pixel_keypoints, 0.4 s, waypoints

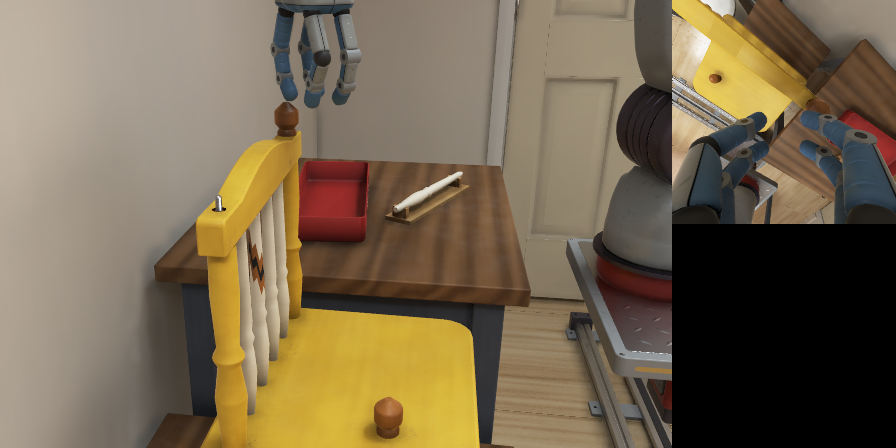R -25 -157 811, 0 93 36, -51 -31 80, 35, tips 18 -25 147, 18 25 147, -18 25 147, -18 -25 146. Base. Camera 1191, 0 -93 -36

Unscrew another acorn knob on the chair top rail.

R445136532456292530442282532t500500500i500500500m500500500r500500500 B500500500
